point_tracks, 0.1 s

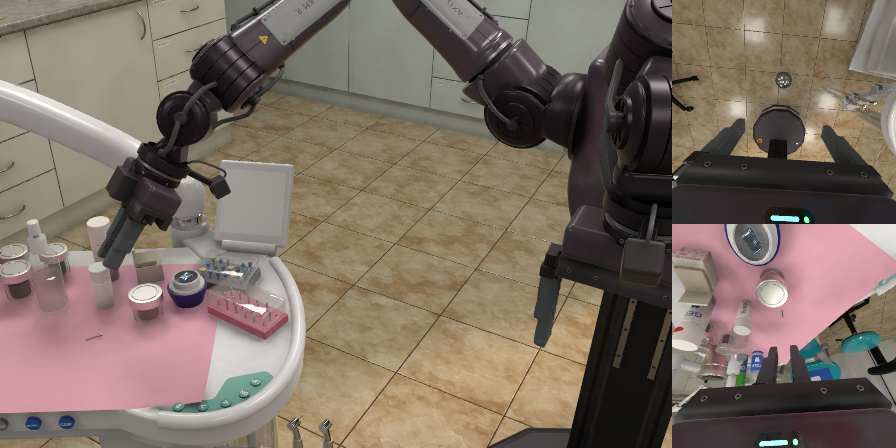R -296 41 902, -52 84 14, 50 43 -75, 17. L 238 110 585, 0 86 50, -85 -26 45, 110. Camera 611, 0 -86 -50
0: (153.8, 176.0, 0.885)
1: (106.6, 247.4, 0.916)
2: (113.8, 260.5, 0.888)
10: (645.0, 231.7, 0.524)
11: (538.1, 327.5, 0.614)
12: (696.5, 380.0, 0.555)

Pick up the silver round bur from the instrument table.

0: (155.5, 189.8, 0.895)
1: (108.8, 259.9, 0.926)
2: (115.9, 273.3, 0.898)
10: (639.4, 253.8, 0.534)
11: (534.9, 344.8, 0.624)
12: (690.1, 398.3, 0.565)
